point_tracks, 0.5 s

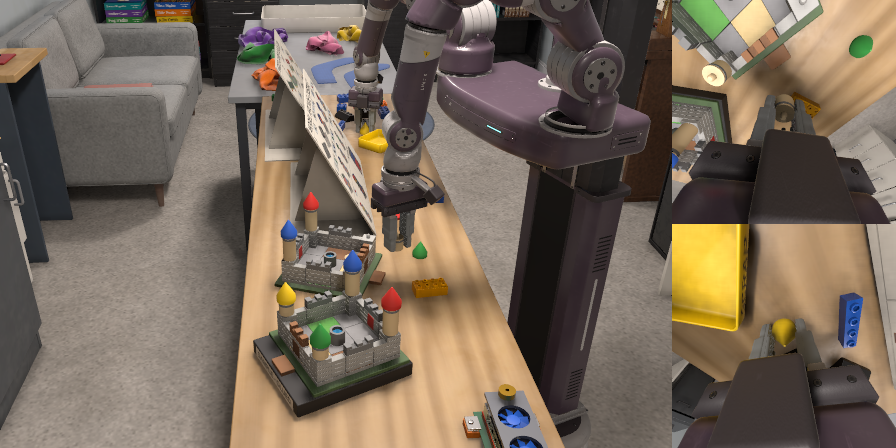R 88 -290 2086, 0 88 48, -96 -14 25, 31. L 118 33 1315, 1 88 47, 89 -22 41, 24. Base. Camera 770, 0 -88 -48
0: (364.8, 89.1, 2.028)
1: (372.2, 128.3, 2.079)
2: (356.1, 126.6, 2.092)
10: (399.0, 183.2, 1.258)
11: (406.3, 237.6, 1.324)
12: (386.6, 243.0, 1.306)
base: (0.000, 0.000, 0.000)

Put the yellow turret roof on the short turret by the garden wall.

0: (364.9, 89.1, 2.028)
1: (367.4, 127.8, 2.083)
2: (361.0, 127.2, 2.088)
10: (371.4, 162.8, 1.334)
11: (374.4, 216.3, 1.395)
12: (365.8, 218.4, 1.387)
